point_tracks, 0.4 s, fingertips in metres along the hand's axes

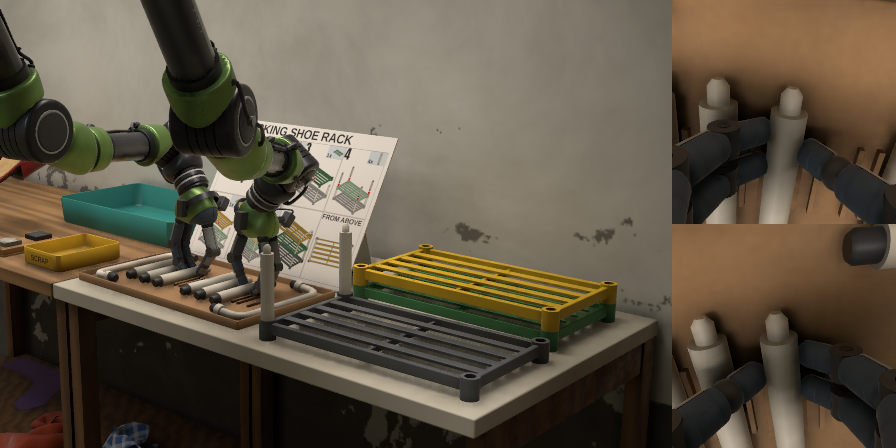R -148 107 1849, -8 99 15, 76 16 -63, 18, tips 0 -19 145, 12 16 146, -12 16 146. L -262 82 1948, -5 98 20, 76 17 -62, 14, tips 0 16 143, 12 -15 145, -12 -16 146. Base. Camera 541, 1 -97 -22
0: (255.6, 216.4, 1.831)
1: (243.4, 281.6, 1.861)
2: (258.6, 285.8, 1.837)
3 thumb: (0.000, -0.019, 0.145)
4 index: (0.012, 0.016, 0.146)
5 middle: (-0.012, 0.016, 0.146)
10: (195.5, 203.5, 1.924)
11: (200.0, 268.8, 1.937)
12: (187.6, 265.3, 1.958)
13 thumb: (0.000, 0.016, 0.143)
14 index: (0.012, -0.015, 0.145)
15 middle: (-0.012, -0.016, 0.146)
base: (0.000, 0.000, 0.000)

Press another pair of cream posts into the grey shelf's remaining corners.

0: (255.0, 204.6, 1.828)
1: (246.4, 271.2, 1.852)
2: (254.5, 273.2, 1.839)
3 thumb: (0.000, 0.014, 0.126)
4 index: (0.012, -0.010, 0.133)
5 middle: (-0.012, -0.010, 0.134)
10: (194.4, 193.8, 1.922)
11: (196.6, 258.7, 1.938)
12: (189.3, 256.8, 1.950)
13 thumb: (0.000, -0.014, 0.126)
14 index: (0.012, 0.011, 0.133)
15 middle: (-0.012, 0.010, 0.133)
